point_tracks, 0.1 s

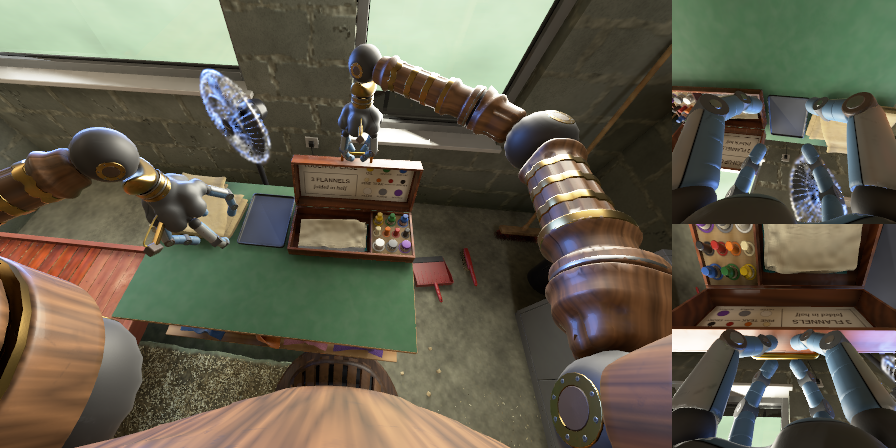R 73 -239 870, 1 53 85, -65 -64 40, 34, tips 0 -26 179, 27 0 179, 0 27 179, -27 0 179. L -314 4 658, 15 39 91, -75 65 -16, 90, tips 0 55 179, 55 0 179, 0 -54 179, -55 0 179. Camera 1709, 0 -53 -85
0: (359.4, 120.8, 0.768)
1: (362.3, 156.0, 0.859)
2: (351.3, 147.6, 0.881)
3: (0.000, -0.026, 0.179)
4: (0.027, 0.000, 0.179)
5: (0.000, 0.027, 0.179)
6: (-0.027, 0.000, 0.179)
10: (178.3, 202.7, 0.549)
11: (193.3, 238.6, 0.650)
12: (228.8, 210.6, 0.667)
13: (0.000, 0.055, 0.179)
14: (0.055, 0.000, 0.179)
15: (0.000, -0.054, 0.179)
16: (-0.055, 0.000, 0.179)

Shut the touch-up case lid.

0: (359.1, 122.6, 0.773)
1: (362.0, 157.4, 0.863)
2: (351.1, 149.0, 0.885)
6: (-0.026, 0.000, 0.179)
10: (178.4, 202.7, 0.549)
11: (193.3, 238.6, 0.650)
12: (228.8, 210.6, 0.667)
14: (0.054, 0.000, 0.179)
15: (0.000, -0.055, 0.179)
